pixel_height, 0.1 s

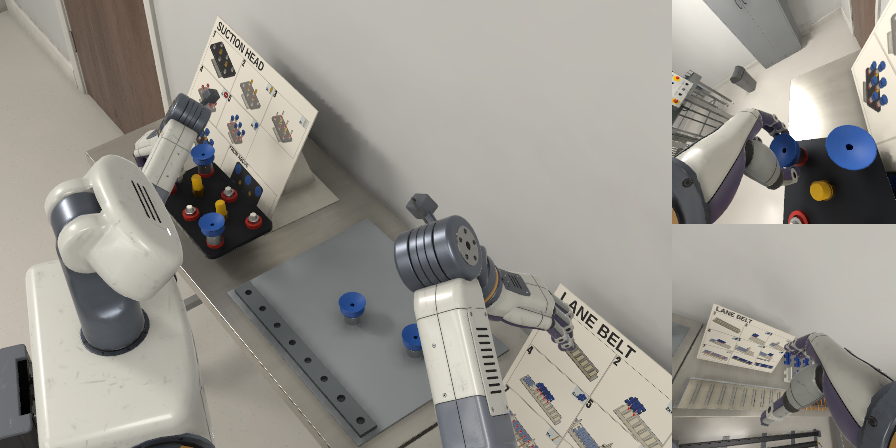R 180 926 736, 0 100 0, 96 0 28, 96, tips 15 -12 123, 21 106 124, 4 106 125, -13 107 122, -28 104 102. L -397 1337 1523, 1 100 1, 87 -1 -49, 49, tips 15 -15 125, 24 -78 125, 6 -79 125, -10 -40 66, -21 -39 59. Base. Camera 1445, -2 70 71, 100 3 0

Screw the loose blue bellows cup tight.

R507338519t500500500 L164171107499450501495t500495500i500505500m500505500r500500500l500500501 B500500500
